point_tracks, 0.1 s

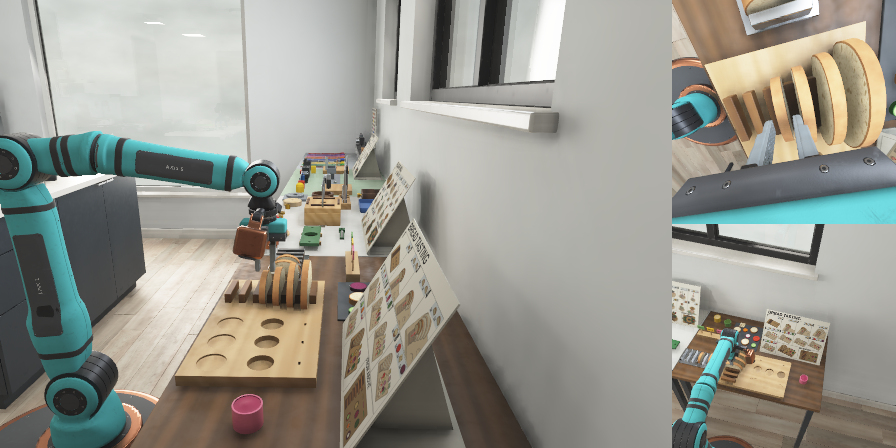R -179 107 1139, -1 96 27, 100 1 -1, 26. Base. Camera 520, 1 -96 -27
0: (262.6, 219.4, 1.106)
1: (255.2, 265.0, 1.139)
2: (273.3, 265.3, 1.139)
base: (0.000, 0.000, 0.000)

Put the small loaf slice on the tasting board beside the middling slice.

0: (262.8, 205.3, 1.104)
1: (255.2, 251.6, 1.135)
2: (273.5, 251.5, 1.138)
